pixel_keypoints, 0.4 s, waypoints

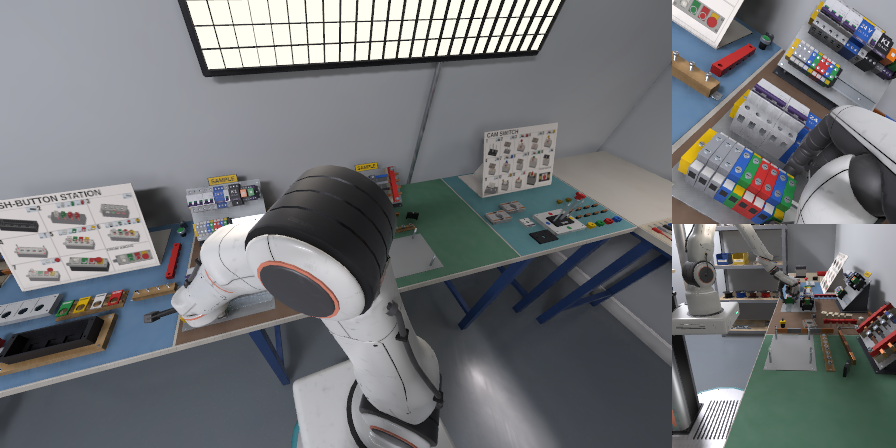R -351 246 748, -9 71 70, -28 -69 67, 30, tips 19 31 176, 20 101 177, 9 64 89, -14 61 80, -31 59 72. Base. Head -19 45. Camera 1587, 0 -71 -71

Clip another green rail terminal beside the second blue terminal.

R378584501388629497389602505t501497500i500504500m500500500r500500500l501500500 B500500500 E501500
